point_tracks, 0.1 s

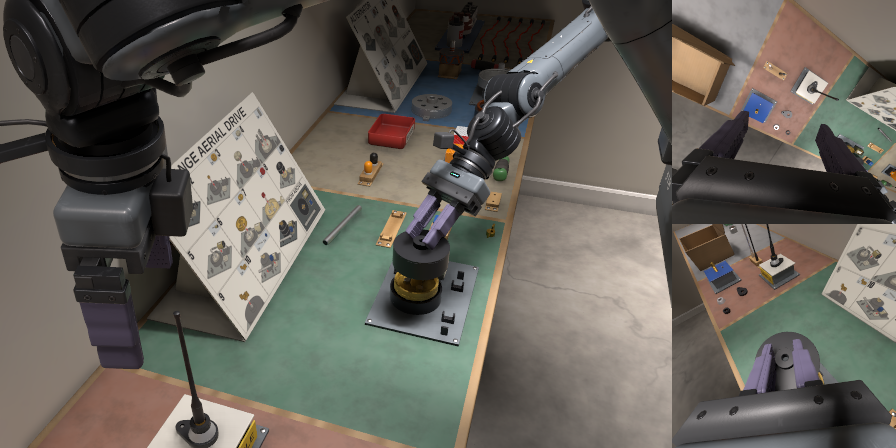R 141 18 1000, -58 81 -9, -67 -41 62, 26. L -153 58 475, -7 77 63, -1 -63 78, 94. Base. Camera 750, -1 -82 -57
0: (463.1, 175.1, 1.011)
1: (432.5, 240.4, 0.986)
2: (411.0, 228.2, 1.014)
10: (112.8, 169.5, 0.399)
11: (153.5, 249.2, 0.519)
12: (117.9, 357.3, 0.431)
base: (0.000, 0.000, 0.000)

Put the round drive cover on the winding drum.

0: (462.3, 168.6, 1.035)
1: (429.8, 230.9, 1.013)
2: (411.8, 220.5, 1.039)
10: (112.7, 169.5, 0.399)
11: (153.4, 249.3, 0.519)
12: (117.7, 357.4, 0.430)
